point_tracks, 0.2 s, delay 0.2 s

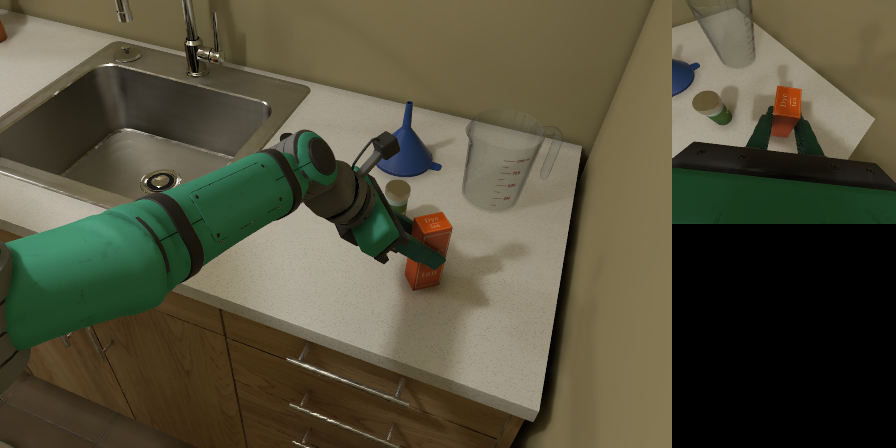R 135 37 837, 66 37 66, 30 67 -68, 35. Camera 678, 2 -71 -70
0: (377.5, 217.8, 0.758)
1: (419.7, 235.6, 0.855)
2: (435.0, 261.7, 0.818)

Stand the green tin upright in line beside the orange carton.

0: (377.5, 219.3, 0.759)
1: (415.5, 229.9, 0.867)
2: (439.5, 270.9, 0.809)
